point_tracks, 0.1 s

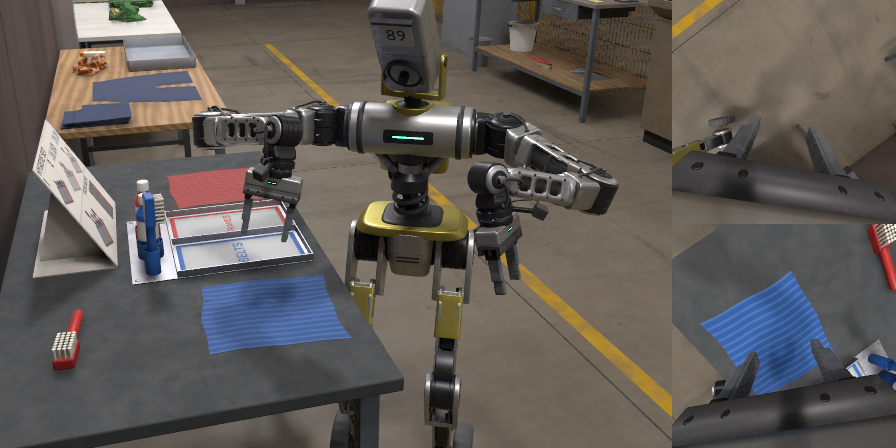R -144 15 1541, -20 95 23, -98 -21 2, 72. L 333 111 1472, 23 94 25, -55 34 -76, 64. Base. Camera 1680, 0 -91 -40
0: (274.6, 173.5, 1.513)
1: (286.1, 235.2, 1.540)
2: (242.0, 225.8, 1.542)
10: (495.7, 221.8, 1.442)
11: (498.3, 288.6, 1.440)
12: (514.5, 271.6, 1.504)
base: (0.000, 0.000, 0.000)

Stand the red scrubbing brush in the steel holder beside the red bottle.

0: (274.6, 173.2, 1.514)
1: (286.1, 235.0, 1.541)
2: (242.0, 225.6, 1.542)
10: (495.7, 221.7, 1.442)
11: (498.3, 288.4, 1.440)
12: (514.5, 271.4, 1.504)
base: (0.054, 0.002, 0.082)
